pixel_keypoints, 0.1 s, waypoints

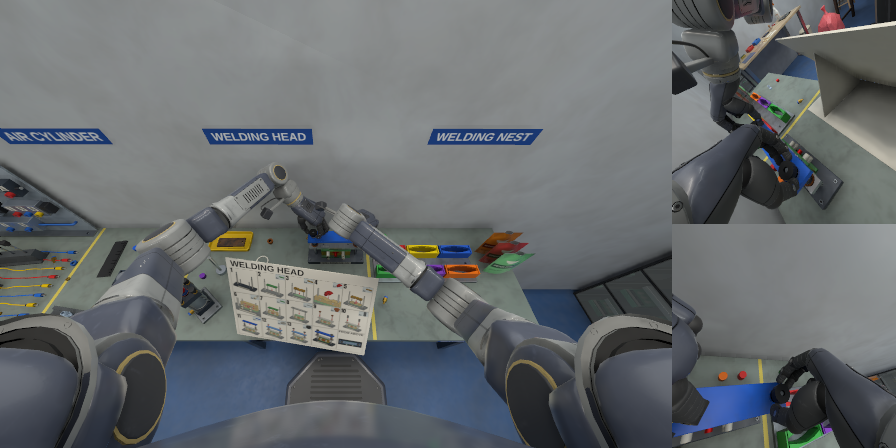R 77 29 774, 0 58 82, 56 -68 48, 28, tips 15 25 124, 24 69 126, 6 68 125, -10 40 63, -21 39 58. L -79 28 773, 0 58 81, -94 -28 20, 25, tips 17 -26 124, 24 -66 125, 6 -67 125, -9 -40 58, -22 -40 53. Base. Head 0 54. Camera 821, 0 -58 -81

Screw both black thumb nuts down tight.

R524478502519517503523504500t500500500i501500500m500500500r500500503l500500501 L473478501471510496481512505t499498499m500500500r500500500l501500500 B500499500 E500497
